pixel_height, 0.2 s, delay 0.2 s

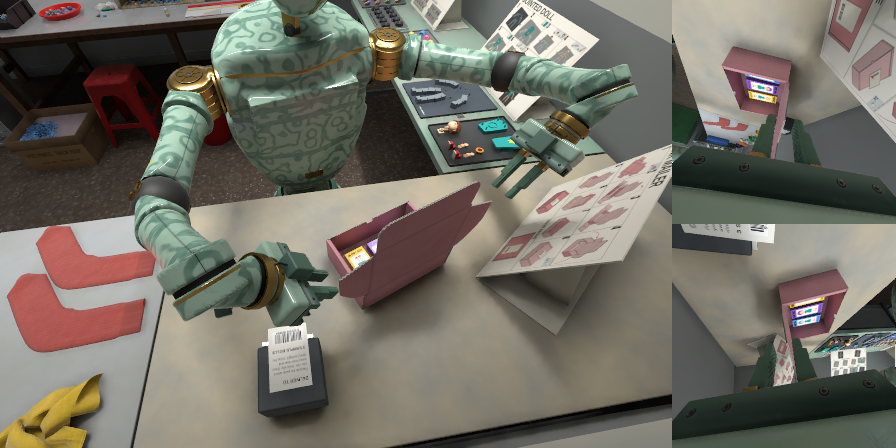R -33 451 222, 56 76 33, -50 -1 87, 24. L 323 451 428, -57 76 -30, 48 1 -88, 24. Base. Camera 681, -3 79 61, 100 3 0

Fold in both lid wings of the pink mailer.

R347280190500501501500 L480209189499501500500 B500500500
